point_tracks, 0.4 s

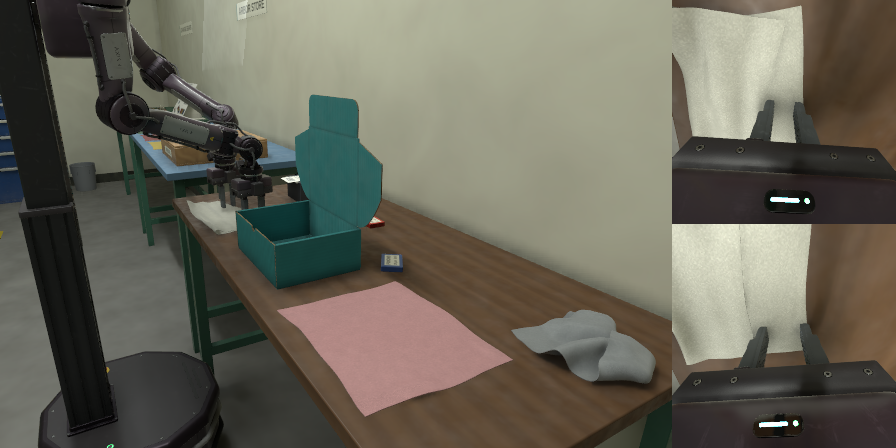R -245 -20 1364, 0 94 33, 80 -20 57, 39. L -356 -69 1502, 0 94 33, 80 -20 57, 24. Base. Camera 446, 0 -94 -33
0: (250.5, 177.1, 1.324)
1: (244.0, 218.2, 1.347)
2: (261.7, 214.4, 1.380)
10: (224.2, 166.3, 1.463)
11: (233.3, 201.0, 1.515)
12: (221.0, 203.3, 1.490)
base: (0.000, 0.000, 0.000)

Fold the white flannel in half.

0: (250.6, 178.7, 1.325)
1: (244.1, 219.7, 1.348)
2: (261.8, 215.9, 1.382)
10: (225.9, 167.3, 1.467)
11: (234.8, 201.9, 1.519)
12: (222.6, 204.2, 1.494)
